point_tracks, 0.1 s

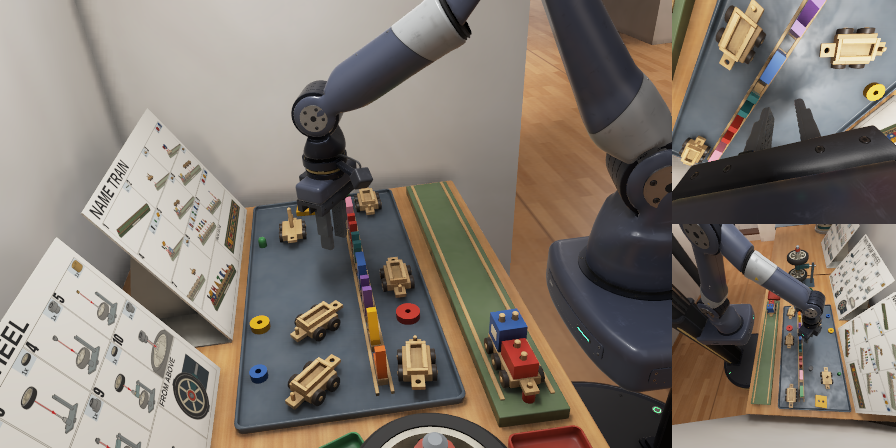R -3 20 926, 10 85 52, -53 49 -69, 30. Base. Camera 601, -10 -85 -52
0: (325.4, 171.1, 0.863)
1: (340.9, 227.4, 0.944)
2: (324.9, 242.5, 0.909)
base: (0.000, 0.000, 0.000)

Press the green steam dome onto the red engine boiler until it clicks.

0: (302.4, 169.7, 0.903)
1: (317.2, 223.5, 0.985)
2: (305.1, 238.6, 0.947)
